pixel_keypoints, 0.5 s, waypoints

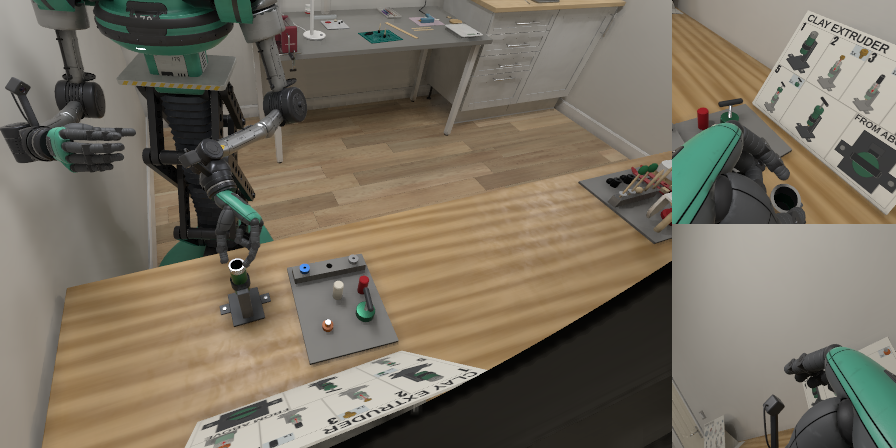R -389 -160 645, 95 -12 28, 30 34 -89, 96, tips 15 -12 123, 21 106 124, 4 106 125, -13 107 122, -28 104 102. L -199 69 704, -16 99 -6, -99 -16 6, 16, tips 15 -26 124, 15 -70 125, 7 -45 64, -10 -43 56, -22 -41 52. Camera 737, 7 -68 -73

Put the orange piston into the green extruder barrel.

R209373500 L410459494393546495407549495t501498499i501503500m500501510r500502509l501502507
